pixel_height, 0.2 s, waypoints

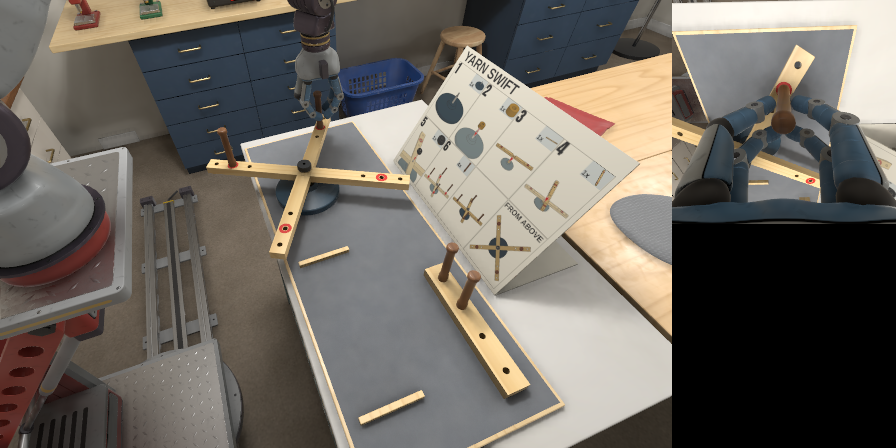R -55 474 778, 0 100 0, 94 0 35, 16, tips 19 -16 146, 18 16 147, -18 8 144, -18 -10 144. Base. Camera 608, -3 75 66, 100 4 0

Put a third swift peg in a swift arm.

R320097170500500500515t500492500i500507500m500515502r500487502 B500500500
